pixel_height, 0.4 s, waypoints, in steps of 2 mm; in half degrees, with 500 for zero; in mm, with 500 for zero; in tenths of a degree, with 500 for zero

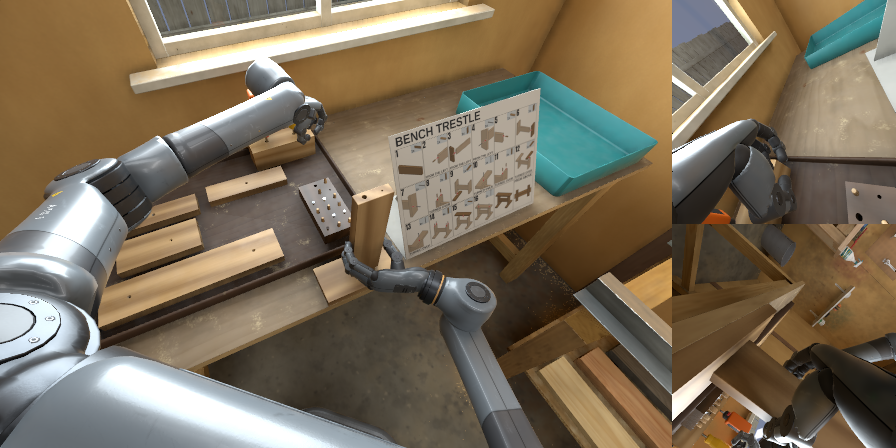R 64 547 345, -43 -1 90, -90 1 -43, 63, tips 17 8 124, 27 87 125, 6 88 124, -16 88 121. L -65 506 659, 0 100 2, -46 2 -89, 8, tips 18 -29 107, 25 -63 109, 6 -44 75, -13 -40 67. Base. Camera 1499, 0 80 60, 100 0 0

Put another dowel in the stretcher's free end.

R365247474499500499485t506548487i501472496m498482497r495493500 L323176449498545500501t500500500i500500500m500500500r500501500 B500500500
